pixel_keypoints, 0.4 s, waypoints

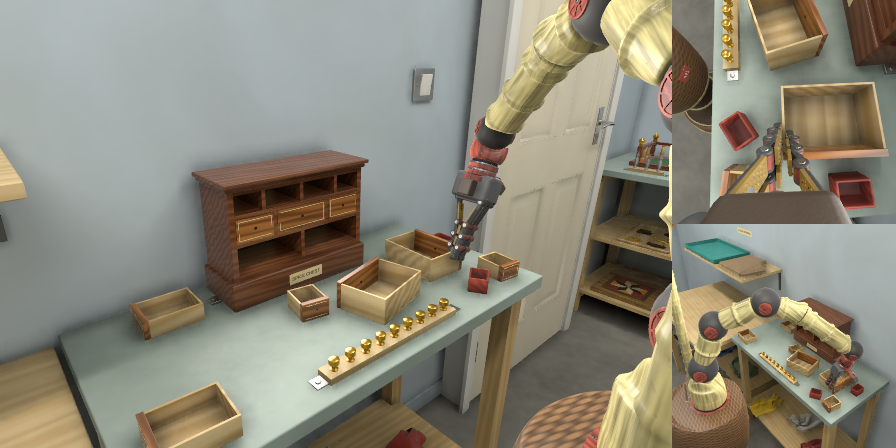R 271 62 1003, -28 95 13, -61 -28 74, 3. Base. Camera 462, 0 -94 -35

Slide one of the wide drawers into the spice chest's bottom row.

R622431419601511438597507436
